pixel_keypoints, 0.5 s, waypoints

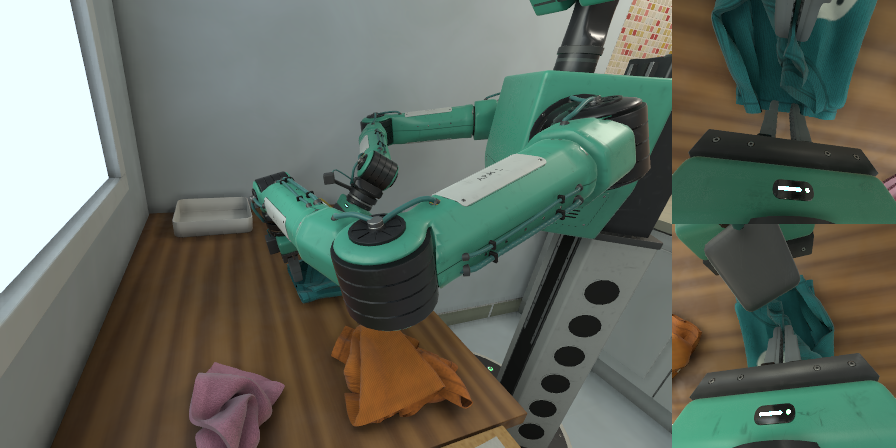R -9 57 763, -49 84 22, -34 -41 85, 4. L -93 114 748, 14 86 50, 33 43 -84, 18. Base. Camera 1227, 8 -91 -41

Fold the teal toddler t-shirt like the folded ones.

R521470500497537504495531496 L437486454451562456448550458 B500500500
